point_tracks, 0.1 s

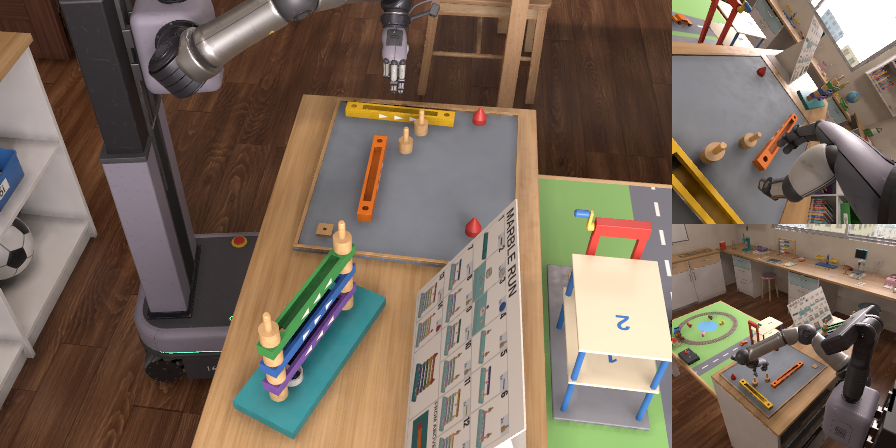R 137 -314 1702, 3 71 71, -12 70 -70, 44, tips 12 11 104, 20 68 106, 5 67 105, -9 34 56. Base. Camera 1961, -3 -70 -71
0: (398.8, 32.1, 1.617)
1: (397.9, 72.0, 1.724)
2: (396.2, 88.6, 1.680)
3: (0.012, 0.011, 0.104)
4: (0.020, 0.068, 0.106)
5: (0.005, 0.067, 0.105)
6: (-0.009, 0.034, 0.056)
base: (0.000, 0.000, 0.000)

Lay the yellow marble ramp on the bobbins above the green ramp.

0: (401.5, 31.2, 1.660)
1: (401.9, 69.8, 1.767)
2: (398.0, 86.1, 1.724)
3: (0.012, 0.010, 0.104)
4: (0.019, 0.068, 0.106)
